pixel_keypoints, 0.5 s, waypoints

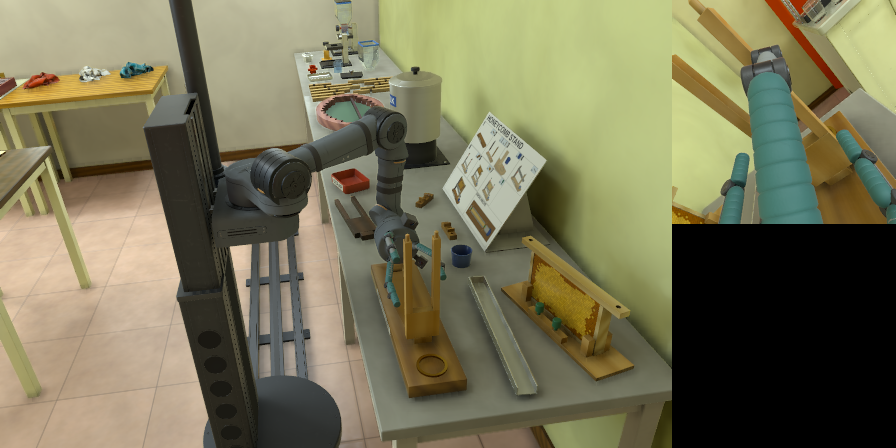R 161 120 1175, 10 48 -87, -99 11 -6, 117. Base. Camera 865, -7 -87 -49

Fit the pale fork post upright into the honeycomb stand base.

R571487494595537494552547516 B500500500
